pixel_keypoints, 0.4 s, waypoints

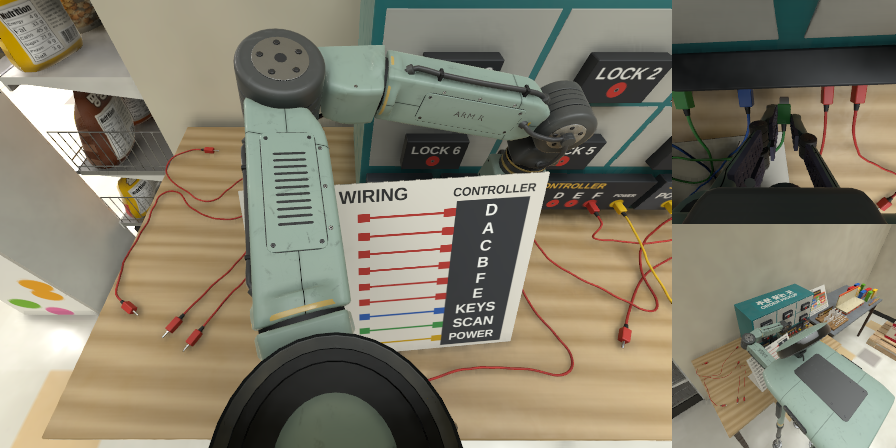R 293 -21 625, 0 49 87, 100 4 -2, 16. Base. Head 0 53. Camera 562, 0 -60 -80

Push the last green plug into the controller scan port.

R676434500641485502651484504 B500500500
